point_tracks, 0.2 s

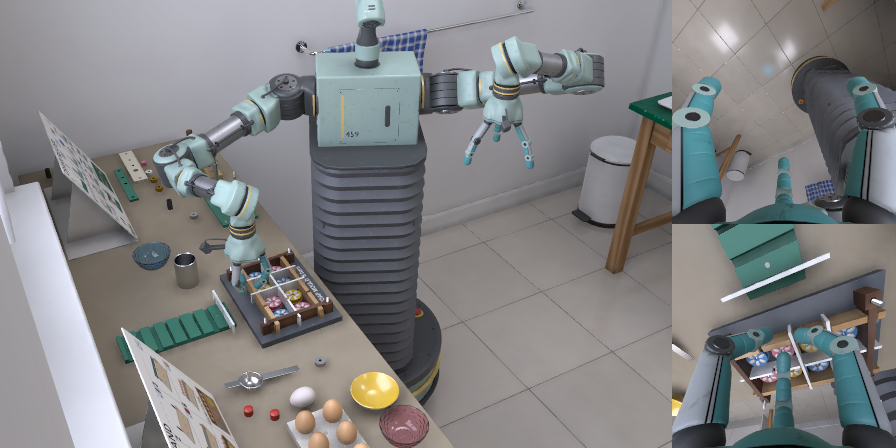R -213 144 1767, 1 83 56, 39 -51 77, 29, tips 0 -23 147, 19 11 146, -19 11 147. L 384 -169 1739, 1 82 57, -93 22 -30, 142, tips 0 82 147, 71 -41 147, -71 -41 147. Base. Camera 1200, -1 -83 -56
0: (243.1, 242.2, 1.700)
1: (242.0, 288.8, 1.749)
2: (251.6, 277.2, 1.786)
3: (0.000, -0.023, 0.147)
4: (0.019, 0.011, 0.146)
5: (-0.019, 0.011, 0.147)
10: (503.1, 105.7, 1.671)
11: (467.2, 158.5, 1.715)
12: (525.9, 145.6, 1.764)
13: (0.000, 0.082, 0.147)
14: (0.071, -0.041, 0.147)
15: (-0.071, -0.041, 0.147)
base: (0.000, 0.000, 0.000)

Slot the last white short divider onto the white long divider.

0: (224.9, 248.3, 1.689)
1: (220.5, 293.0, 1.743)
2: (238.4, 284.4, 1.770)
3: (0.000, -0.024, 0.147)
4: (0.020, 0.012, 0.147)
5: (-0.020, 0.011, 0.147)
10: (503.1, 105.8, 1.671)
11: (467.2, 158.6, 1.715)
12: (525.9, 145.6, 1.764)
